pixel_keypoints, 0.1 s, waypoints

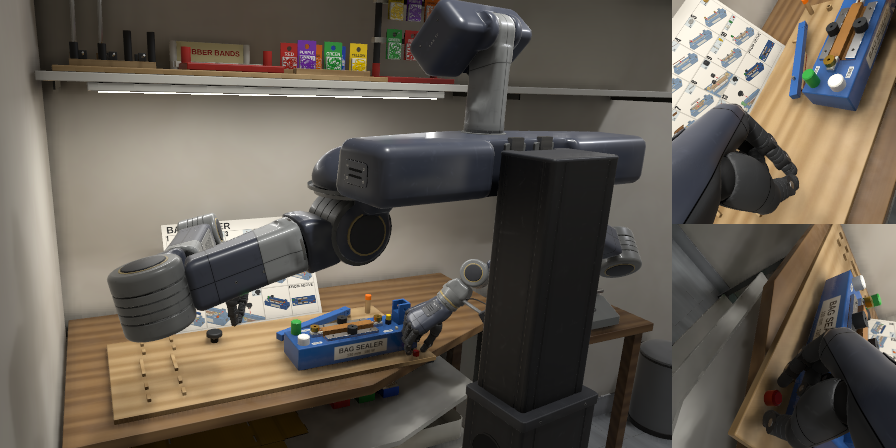R 197 307 1361, -17 83 53, -91 8 -42, 14, tips 15 26 125, 16 67 125, 6 43 75, -10 40 66, -22 39 60. L -204 194 1144, -3 97 25, -25 23 -94, 0, tips 14 -39 124, 17 -50 125, 7 -44 68, -10 -41 61, -22 -40 55. Base. Camera 657, 3 -97 -25

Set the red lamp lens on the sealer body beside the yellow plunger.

R592632499584685499574688501t500501500i500500500m500501499r500500500l500500501 L400556501t501496499i500502499m500500500r500500501l500500500 B500500500
